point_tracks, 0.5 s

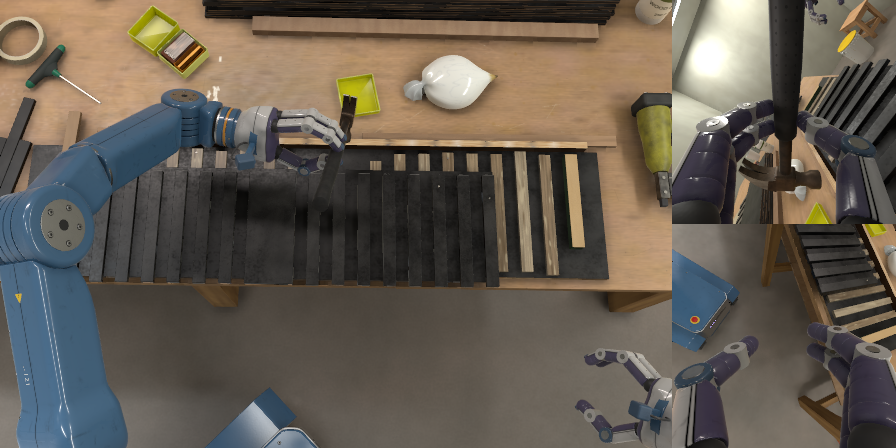R 365 227 963, -53 -17 83, 27 -96 -2, 49, tips 0 -35 145, 12 31 146, -12 31 146. L -4 -112 1019, 97 21 -8, -9 68 73, 18, tips 0 19 145, 12 -16 146, -12 -15 146. Camera 1136, 0 -27 -96
0: (672.3, 417.5, 0.863)
1: (585.7, 406.4, 0.963)
2: (599.4, 359.7, 0.962)
3: (0.000, -0.035, 0.145)
4: (0.012, 0.031, 0.146)
5: (-0.012, 0.031, 0.146)
10: (255.2, 131.9, 1.028)
11: (331.4, 157.6, 1.032)
12: (333.7, 138.5, 1.005)
13: (0.000, 0.019, 0.145)
14: (0.012, -0.016, 0.146)
15: (-0.012, -0.015, 0.146)

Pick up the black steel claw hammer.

0: (652.0, 420.7, 0.877)
1: (562.4, 388.9, 0.965)
2: (591.3, 349.3, 0.966)
4: (0.012, 0.033, 0.147)
5: (-0.012, 0.033, 0.147)
10: (319.1, 176.0, 1.029)
11: (398.5, 185.2, 1.021)
12: (398.6, 174.6, 1.003)
13: (0.000, -0.005, 0.134)
14: (0.012, 0.004, 0.138)
15: (-0.012, 0.003, 0.138)
